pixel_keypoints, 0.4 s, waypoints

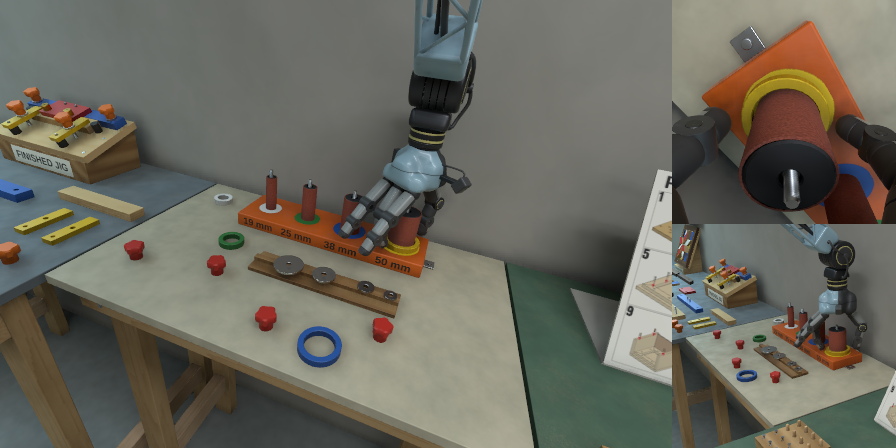R 135 16 670, -11 87 49, -82 20 -54, 84, tips 0 -55 175, 30 124 157, 0 52 178, -30 125 157. Camera 384, 12 -86 -49

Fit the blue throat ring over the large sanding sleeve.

R588366438591455443555467443t500503501i500500500m500497500r500500500
